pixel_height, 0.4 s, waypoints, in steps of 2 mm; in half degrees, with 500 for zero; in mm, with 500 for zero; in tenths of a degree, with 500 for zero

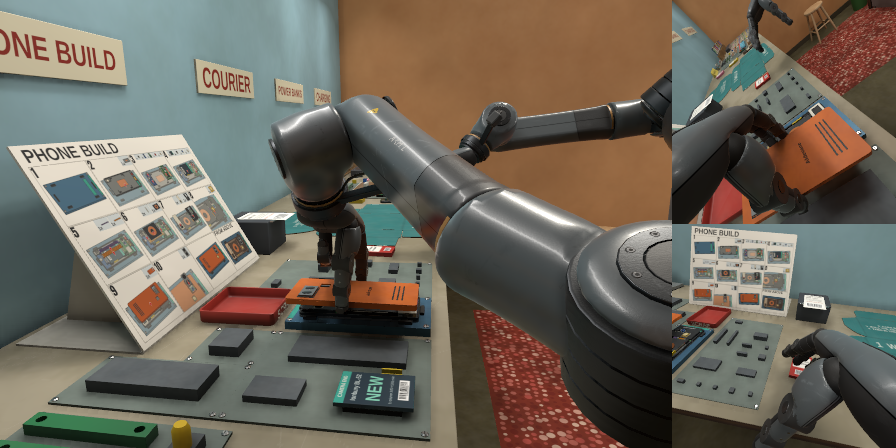R 198 173 941, -18 85 -50, -94 0 33, 96, tips 17 -13 122, 29 106 123, 6 107 125, -18 107 121. L 9 218 605, 1 100 1, -19 1 -98, 73, tips 16 -3 124, 28 -92 125, 6 -92 124, -13 -42 57. Base. Camera 1083, -1 21 98, 100 3 0

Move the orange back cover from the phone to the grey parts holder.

R437205455t500500500i500500500r500500500 L339331415499500499485t506451491i498524499m500526496r500499499 B500500500
